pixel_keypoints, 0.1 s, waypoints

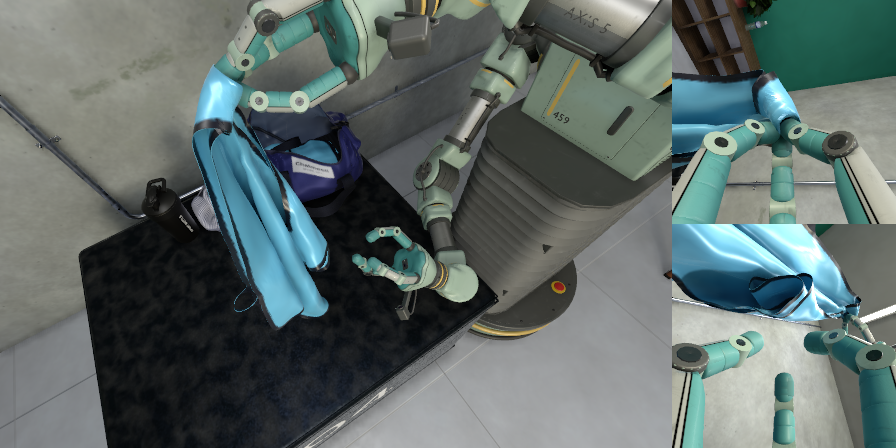R 60 53 576, -83 -30 -47, 56 -45 -69, 39, tips 0 -28 147, 24 14 146, -24 14 146. L -85 -123 266, -88 47 -5, -7 -23 -97, 0, tips 0 5 147, 5 -9 146, -3 -4 148. Camera 834, -9 -54 -83

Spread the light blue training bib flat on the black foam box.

R583574483524552496548535484t500500500i500500500m500500500 L531170540401218427426306607t500468474i468525466m538524458
